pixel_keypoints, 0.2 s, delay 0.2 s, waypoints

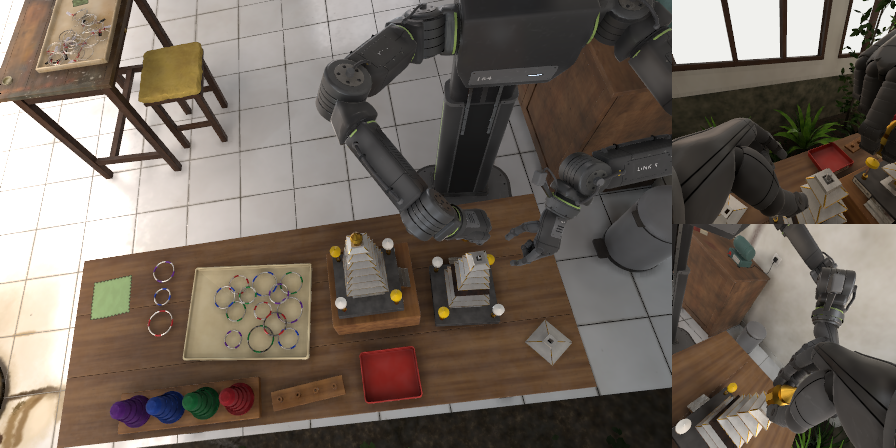R 270 19 922, 13 41 90, 96 -27 -2, 18, tips 12 24 104, 20 54 105, 6 55 105, -9 36 47, -18 35 43. L 371 53 937, -53 36 77, -3 -91 41, 29, tips 12 -11 105, 12 -67 106, 6 -37 62, -8 -34 55, -18 -33 50. Base. Camera 2073, -14 -41 -90

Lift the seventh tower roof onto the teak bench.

R605446514596486514606487510t502512497i499495499m500494498r500500500l501499500 L714507507661523505665552508t500500500i500500500m500500499r500500500l500500499 B500500500
